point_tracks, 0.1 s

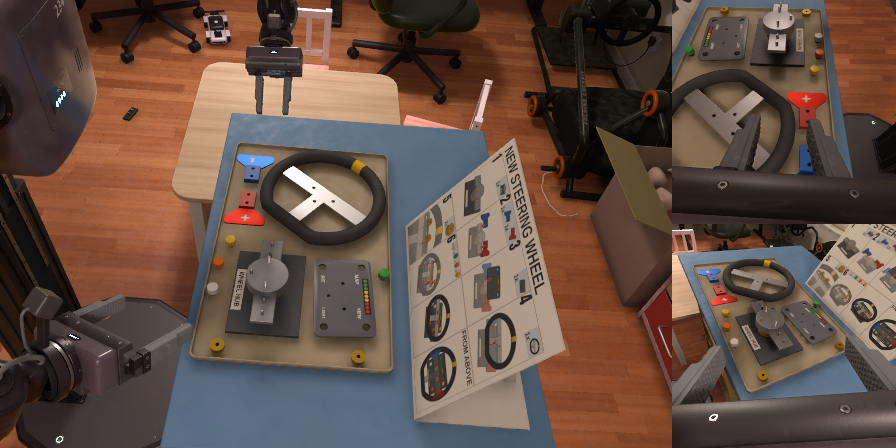R -240 121 744, 51 -26 82, 86 24 -45, 110. L -128 -234 1176, -4 100 -9, -100 -4 3, 42. Base. Camera 919, 8 -65 -75
0: (63.9, 360.4, 0.645)
1: (112.6, 302.5, 0.774)
2: (185.3, 334.7, 0.715)
10: (274.3, 49.4, 1.186)
11: (256.1, 106.5, 1.177)
12: (286.7, 107.5, 1.175)
base: (0.000, 0.000, 0.000)

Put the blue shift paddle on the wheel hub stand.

0: (63.8, 360.1, 0.645)
1: (112.5, 302.2, 0.774)
2: (185.1, 334.5, 0.715)
10: (266.5, 67.1, 1.217)
11: (247.8, 123.2, 1.213)
12: (277.4, 125.1, 1.213)
